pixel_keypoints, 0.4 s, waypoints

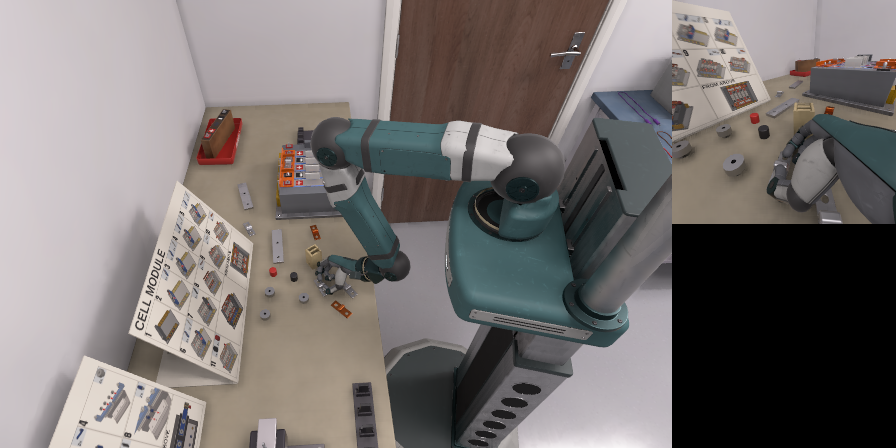R -43 170 1122, -61 71 34, -43 -66 61, 6, tips 18 32 107, 18 63 108, 6 44 75. Base. Camera 936, -1 -67 -74

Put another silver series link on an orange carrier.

R511547502484595504483588500t500500500i500500500m500500500 B500500500
